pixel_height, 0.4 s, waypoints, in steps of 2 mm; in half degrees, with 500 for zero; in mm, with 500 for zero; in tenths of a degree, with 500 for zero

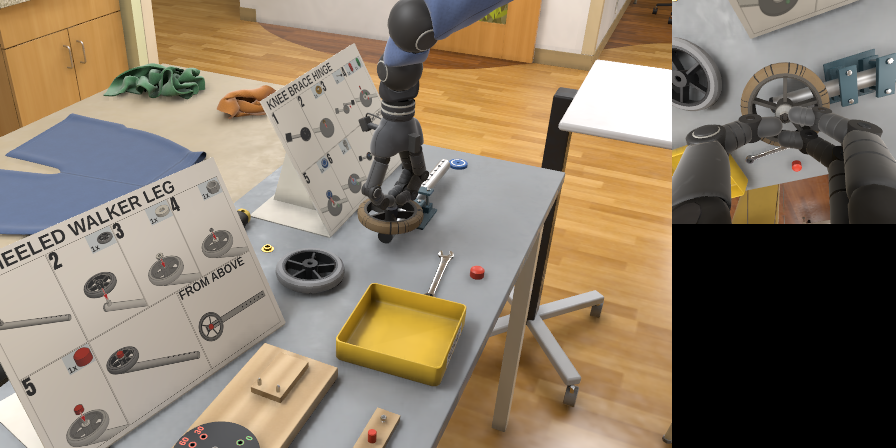R 113 665 1194, 0 100 -1, 72 0 69, 0, tips 0 -14 158, 15 14 161, -15 3 156. Base. Camera 1585, 0 51 86, 100 -1 0

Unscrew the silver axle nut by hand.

R394201460500420500500t500507496i500489495m500500500
